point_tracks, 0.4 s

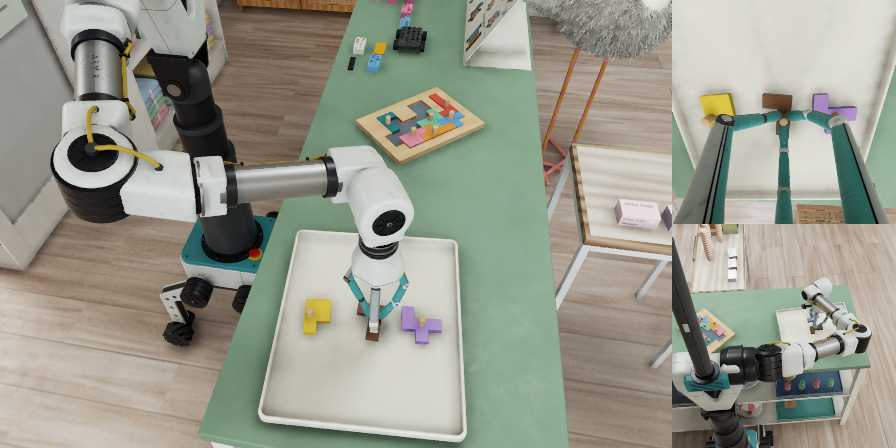R 71 166 933, 3 66 75, 80 44 -42, 9, tips 0 -11 199, 9 5 199, -10 6 199. Base. Camera 1660, -3 -66 -75
0: (376.1, 276.4, 0.843)
1: (367.8, 311.4, 0.939)
2: (381.0, 319.6, 0.927)
3: (0.000, -0.011, 0.199)
4: (0.009, 0.005, 0.199)
5: (-0.010, 0.006, 0.199)
base: (0.000, 0.000, 0.000)

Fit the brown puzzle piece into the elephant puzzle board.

0: (376.2, 271.9, 0.833)
1: (368.1, 307.9, 0.929)
2: (380.8, 315.7, 0.917)
3: (0.000, 0.004, 0.193)
4: (-0.011, -0.006, 0.190)
5: (0.010, -0.006, 0.190)
